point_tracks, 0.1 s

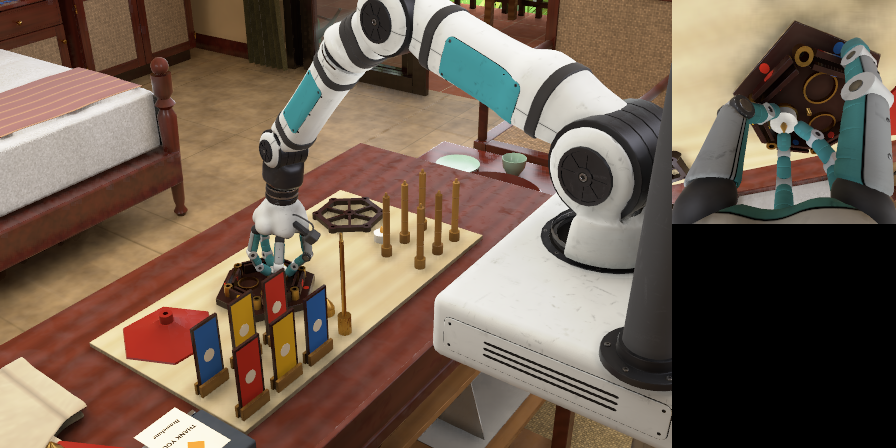R -109 82 1556, -7 86 50, -96 -20 20, 27, tips 0 -21 145, 93 -30 144, 12 18 146, -13 18 146, -89 -29 145. Base. Camera 875, -4 -87 -49
0: (280.1, 211.2, 1.496)
1: (289.4, 268.8, 1.551)
2: (265.8, 263.5, 1.561)
3: (0.000, -0.021, 0.145)
4: (0.093, -0.030, 0.144)
5: (0.012, 0.018, 0.146)
6: (-0.013, 0.018, 0.146)
7: (-0.089, -0.029, 0.145)
base: (0.000, 0.000, 0.000)

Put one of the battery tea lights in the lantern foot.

0: (274.7, 211.2, 1.498)
1: (284.5, 268.0, 1.553)
2: (268.4, 265.2, 1.561)
3: (0.000, 0.001, 0.131)
4: (0.089, -0.029, 0.145)
5: (0.000, 0.000, 0.133)
6: (-0.001, 0.001, 0.134)
7: (-0.090, -0.029, 0.145)
